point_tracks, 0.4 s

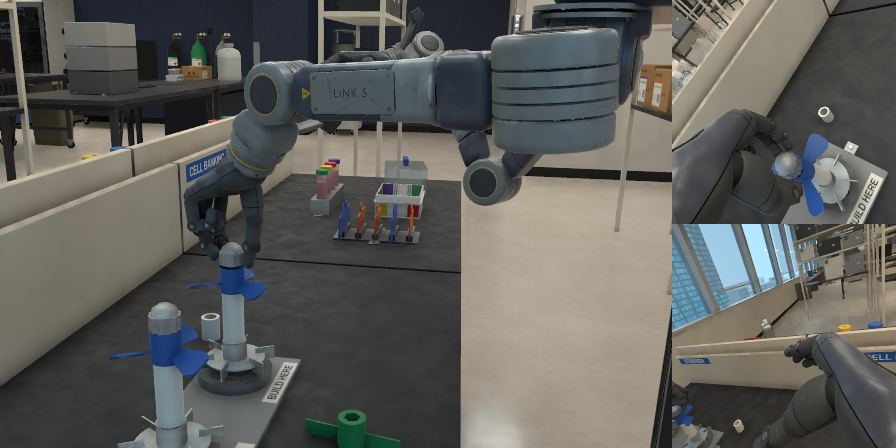R 5 -252 1224, -34 70 -62, -93 -33 14, 96, tips 15 -12 123, 21 106 124, 4 106 125, -13 107 122, -28 104 102. L -132 36 839, -1 97 26, 76 17 -63, 39, tips 15 -19 124, 24 -74 126, 6 -73 125, -10 -40 66, -22 -40 59. Base. Camera 438, 1 -97 -26
0: (358.4, 52.9, 1.299)
1: (367.0, 97.3, 1.216)
2: (308.9, 78.5, 1.232)
3: (0.015, -0.012, 0.123)
4: (0.021, 0.106, 0.124)
5: (0.004, 0.106, 0.125)
6: (-0.013, 0.107, 0.122)
7: (-0.028, 0.104, 0.102)
10: (228.7, 158.3, 0.808)
11: (247.4, 256.0, 0.820)
12: (216.9, 246.8, 0.858)
13: (0.015, -0.019, 0.124)
14: (0.024, -0.074, 0.126)
15: (0.006, -0.073, 0.125)
16: (-0.010, -0.040, 0.066)
17: (-0.022, -0.040, 0.059)
base: (0.000, 0.000, 0.000)

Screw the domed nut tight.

0: (358.5, 52.9, 1.299)
1: (367.1, 97.2, 1.216)
2: (309.0, 78.5, 1.232)
10: (227.9, 158.0, 0.809)
11: (254.3, 251.6, 0.837)
12: (209.1, 250.1, 0.843)
13: (0.015, -0.020, 0.124)
16: (-0.010, -0.040, 0.065)
17: (-0.021, -0.039, 0.060)
